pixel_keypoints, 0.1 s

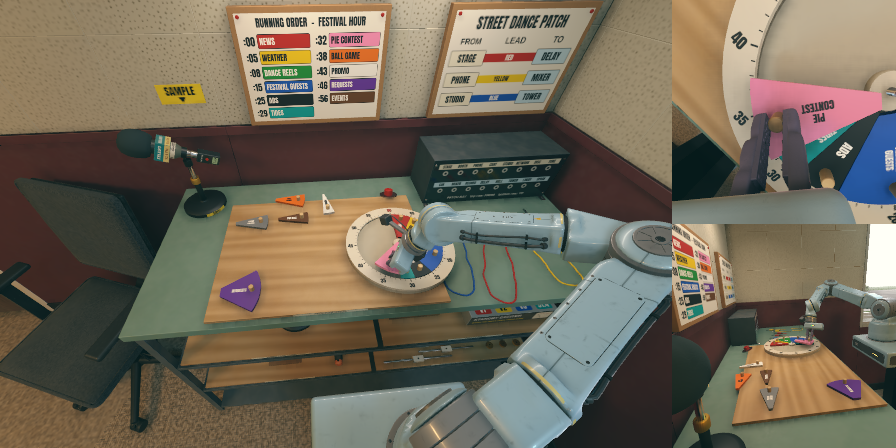R 158 95 787, -40 50 77, 44 -63 64, 12. Camera 701, 0 -71 -71

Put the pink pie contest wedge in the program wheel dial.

R582522505553554509556547500
